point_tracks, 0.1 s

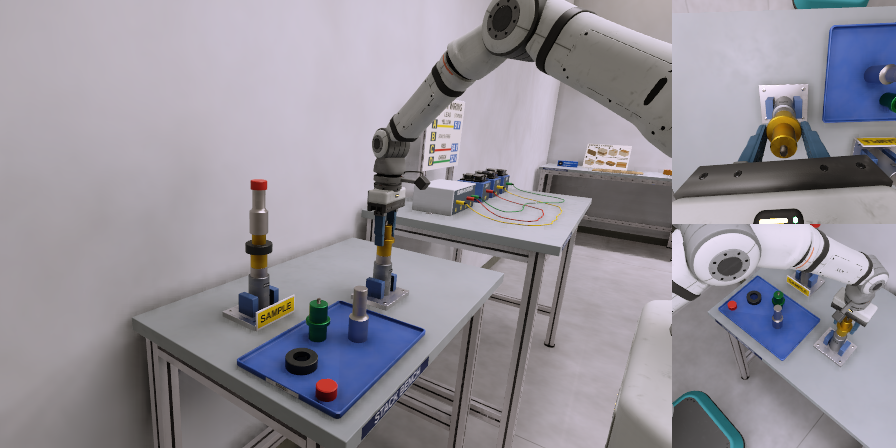R 117 34 970, -4 97 24, -53 18 -83, 47. Base. Camera 417, 5 -97 -24
0: (386.9, 187.8, 0.942)
1: (389.4, 234.2, 0.998)
2: (377.4, 240.2, 0.943)
base: (0.000, 0.000, 0.000)

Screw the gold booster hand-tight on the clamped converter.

0: (387.4, 188.0, 0.941)
1: (389.4, 234.9, 0.993)
2: (378.5, 239.9, 0.947)
